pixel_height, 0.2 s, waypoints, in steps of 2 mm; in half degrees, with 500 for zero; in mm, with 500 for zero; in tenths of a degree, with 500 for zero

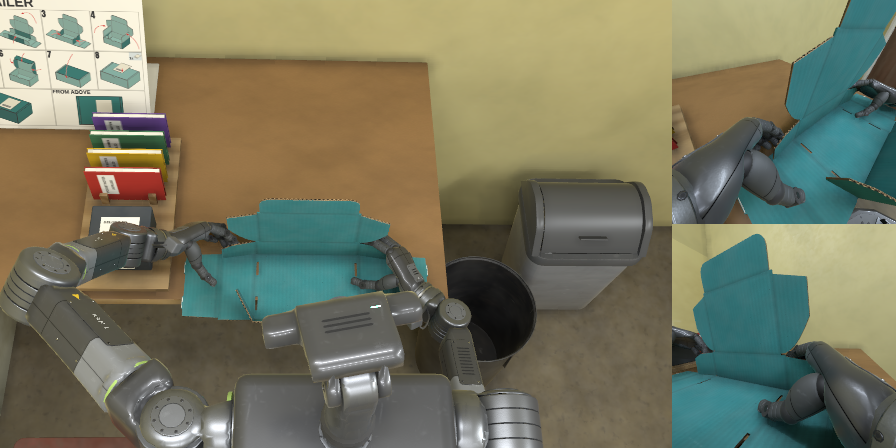R 133 1594 804, -82 49 31, -5 -59 81, 67, tips 28 11 125, 21 95 125, 4 91 125, -12 88 122, -27 88 110. L -149 1574 790, 58 77 -26, -40 0 -92, 78, tips 15 -1 125, 21 -94 125, 4 -93 125, -12 -93 122, -27 -94 108. Base. Camera 2420, 5 87 49, 100 -5 0

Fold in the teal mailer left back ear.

R358264410501501498509t487489500i500498500m500500500l500502499 L258279423497461488499t501499500i500502501m500500500r500500500l500498499 B500501500
